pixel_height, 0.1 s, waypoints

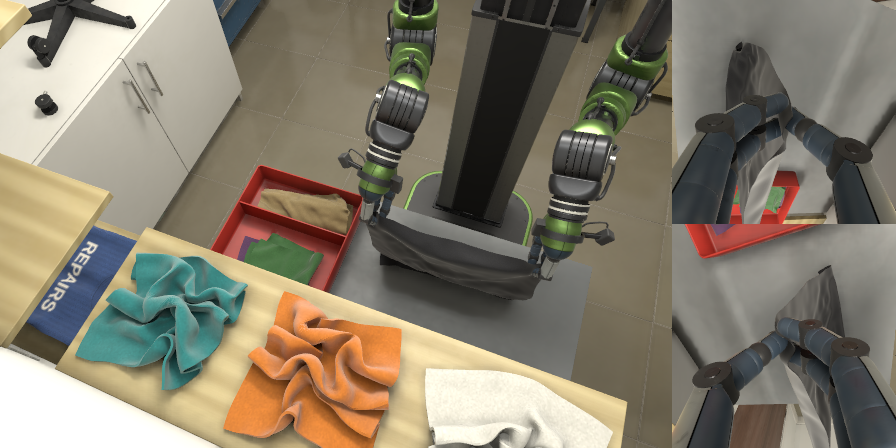R 10 873 492, -7 99 -15, 52 17 84, 0, tips 0 -6 146, 12 3 148, -12 4 148. L 307 882 374, -6 99 -15, -22 -16 -96, 0, tips 0 5 147, 12 -5 148, -12 -5 148. Base. Camera 1183, -7 88 48, 100 8 0

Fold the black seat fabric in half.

R371226294499500500500t500511495i500490496m500489495 L534279285499500500500t500488494i500512495m500511495 B500500500
